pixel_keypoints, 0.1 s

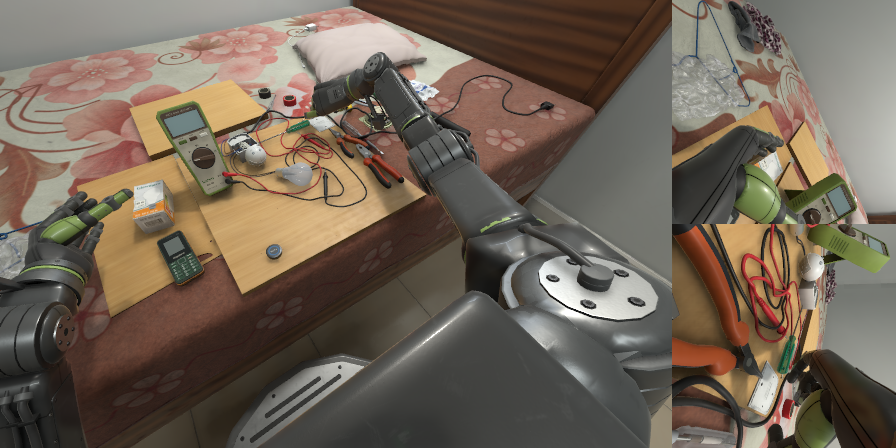R -36 -319 785, -22 -13 97, -94 30 -17, 36, tips 15 12 112, 15 82 113, 6 44 74, -10 40 66, -22 39 60. L -364 -40 421, 26 -76 60, 91 -2 -42, 96, tips 15 12 123, 21 -106 124, 4 -106 125, -13 -107 122, -28 -104 102. Camera 979, 0 -62 -79

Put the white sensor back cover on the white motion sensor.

R495319504495334503477341503t500501500i500500500m500500500r500500499l500500500 L195557501288457500248463500
